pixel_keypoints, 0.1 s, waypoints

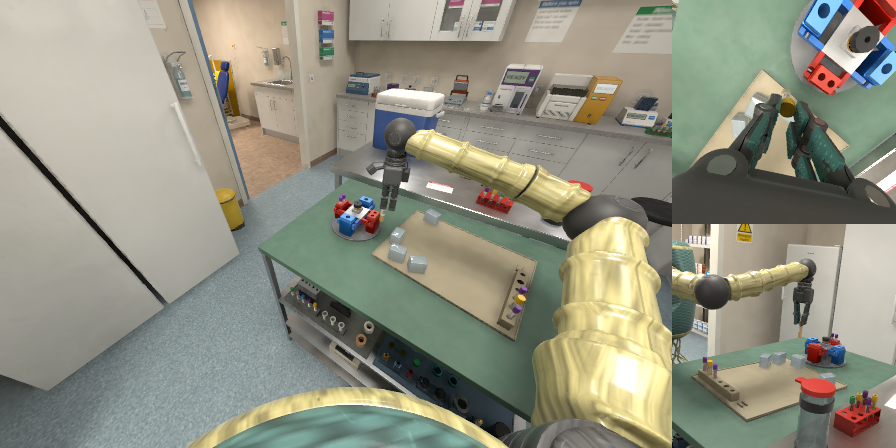R 183 -74 779, 1 77 63, 31 -61 73, 19. Base. Head -12 40. Camera 649, 0 -77 -64

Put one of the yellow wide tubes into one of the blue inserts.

R535414532531463535533457524 B500500501 E505500
